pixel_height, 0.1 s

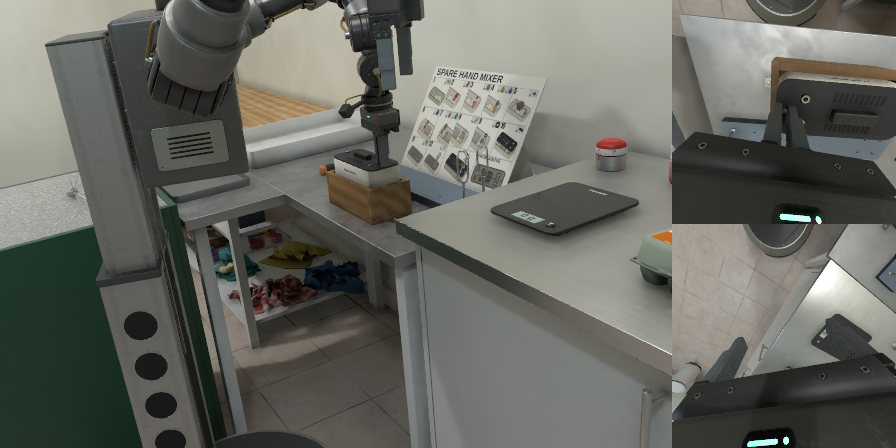R 75 169 1037, 0 100 0, 30 0 95, 110. L 57 430 1472, 0 100 0, -34 0 94, 8. Base. Camera 568, -4 36 93, 99 12 0

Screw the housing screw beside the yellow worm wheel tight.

R397073400 L382159139500500500510 B500500500
